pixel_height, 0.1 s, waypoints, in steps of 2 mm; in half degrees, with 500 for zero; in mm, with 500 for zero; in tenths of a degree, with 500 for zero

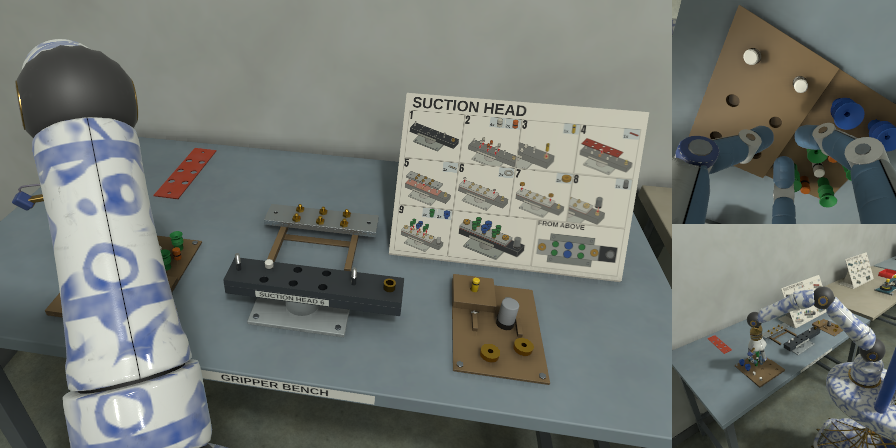R -378 562 688, 1 100 -1, 17 1 99, 22, tips 0 -19 146, 16 10 147, -17 10 147. Base. Camera 1494, 1 59 81, 100 -1 0

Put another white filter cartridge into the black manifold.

R087257454502499500501t500500500i499499499m500500500 B500500500
